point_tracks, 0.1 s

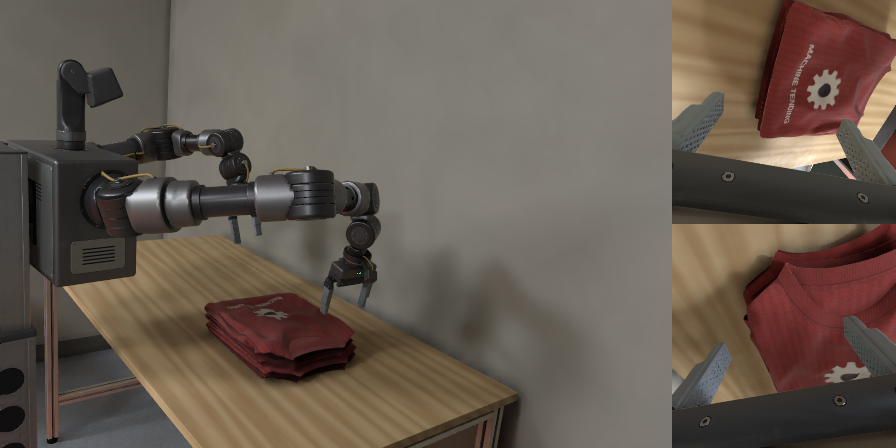R 19 203 1448, -22 90 38, -79 6 -61, 110. L -259 34 1686, 19 97 -13, 62 -22 -75, 110. Base. Camera 665, 10 -97 -22
0: (354.0, 262.3, 1.402)
1: (362.4, 300.2, 1.488)
2: (321.9, 307.9, 1.408)
10: (239.3, 194.9, 1.701)
11: (257.7, 229.9, 1.637)
12: (235.4, 239.0, 1.735)
base: (0.000, 0.000, 0.000)

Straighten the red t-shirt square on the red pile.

0: (348.1, 265.7, 1.371)
1: (355.0, 302.5, 1.461)
2: (313.3, 310.3, 1.382)
10: (239.3, 194.8, 1.701)
11: (257.7, 230.0, 1.637)
12: (235.4, 239.0, 1.735)
